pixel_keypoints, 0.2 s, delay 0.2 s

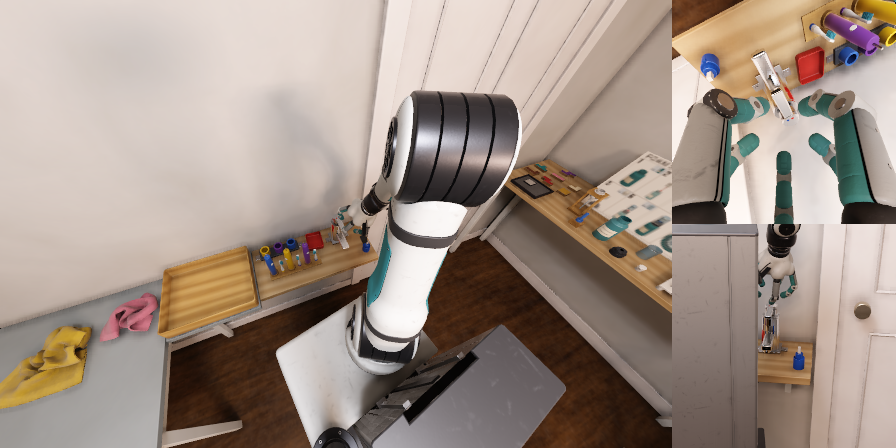R 57 -8 850, -32 30 90, -50 -86 10, 57, tips 0 -37 147, 35 -11 146, 21 29 147, -21 29 147, -35 -11 146. Camera 900, 0 -63 -78

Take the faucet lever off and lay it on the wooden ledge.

R521484513520510520504486515t500500500i500500500m500500500r500500500l500500500
